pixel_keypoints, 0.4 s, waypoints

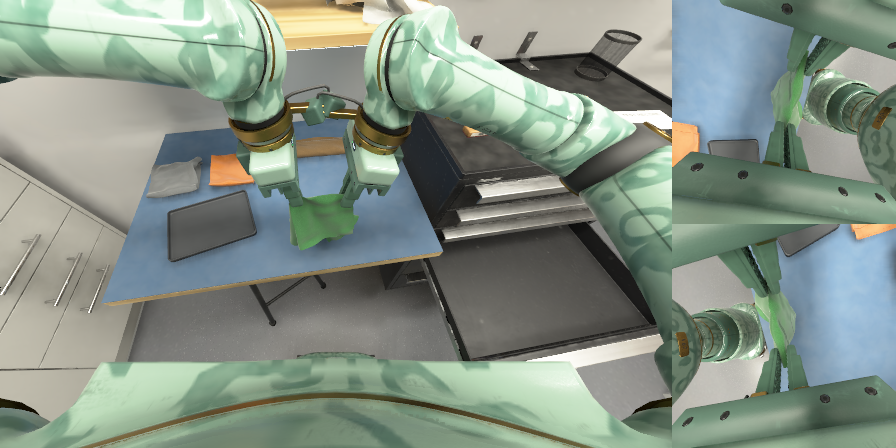R 19 -47 390, -26 52 81, -12 -85 51, 10. L -68 -45 375, 11 52 85, 14 84 -53, 4. Base. Head 0 58. Camera 1301, 0 -53 -85

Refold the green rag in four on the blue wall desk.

R531371478516468492513452486 L436390502464480506463466499 B500500500
